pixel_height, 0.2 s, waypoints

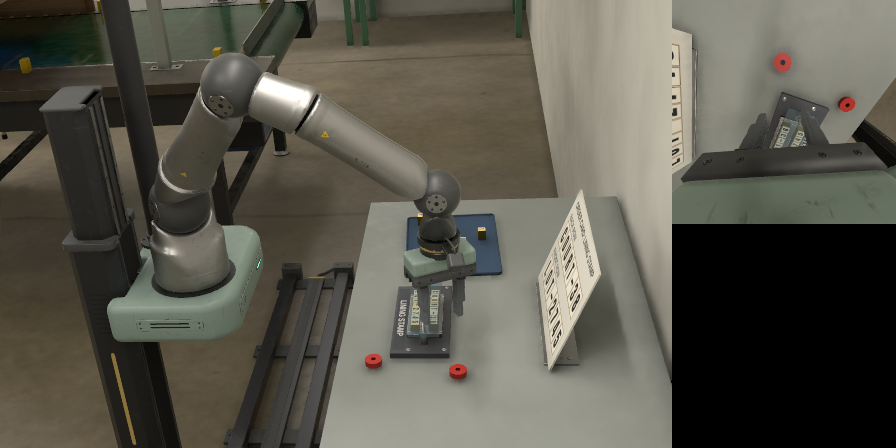R 97 892 1363, 0 100 0, -95 0 -30, 49. Base. Camera 977, -4 46 89, 100 9 0

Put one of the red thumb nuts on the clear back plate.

R454342061500468500498 B500500500
